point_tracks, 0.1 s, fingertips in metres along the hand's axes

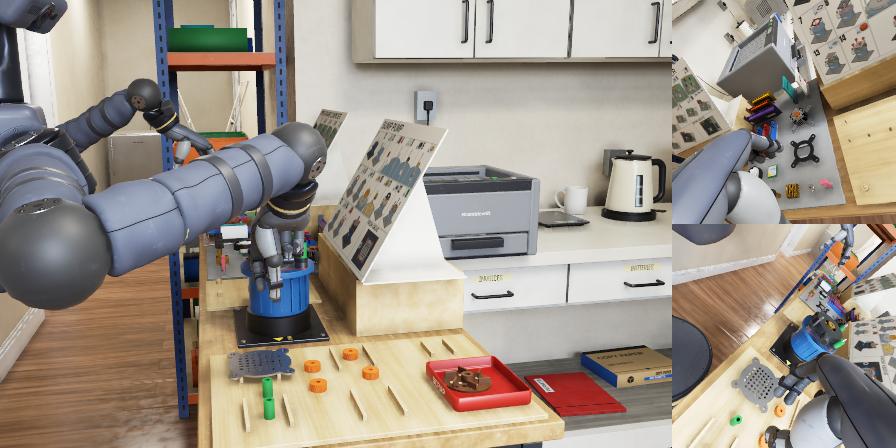R -91 86 919, 1 98 22, -30 -20 93, 30, tips 15 24 125, 24 69 126, 7 69 125, -10 40 66, -22 39 59. L -319 -100 1526, 1 98 20, -85 12 -52, 96, tips 15 12 123, 21 -106 124, 4 -106 125, -13 -107 122, -28 -104 102. Base. Camera 446, -1 -98 -20
0: (266.5, 200.1, 0.894)
1: (273.4, 290.8, 0.896)
2: (265.7, 280.4, 0.943)
3 thumb: (0.015, 0.024, 0.125)
4 index: (0.024, 0.069, 0.126)
5 middle: (0.007, 0.069, 0.125)
6 ring: (-0.010, 0.040, 0.066)
7 little: (-0.022, 0.039, 0.059)
10: (193.5, 126.9, 1.502)
11: (171.7, 181.7, 1.496)
12: (220.0, 177.6, 1.556)
13 thumb: (0.015, 0.012, 0.123)
14 index: (0.021, -0.106, 0.124)
15 middle: (0.004, -0.106, 0.125)
16 ring: (-0.013, -0.107, 0.122)
17 little: (-0.028, -0.104, 0.102)
base: (0.000, 0.000, 0.000)

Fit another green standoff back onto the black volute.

0: (265.0, 242.5, 0.870)
1: (271.0, 335.9, 0.870)
2: (265.2, 323.2, 0.917)
7 little: (-0.021, 0.040, 0.059)
10: (193.6, 127.2, 1.503)
11: (171.8, 182.0, 1.497)
12: (220.0, 177.9, 1.557)
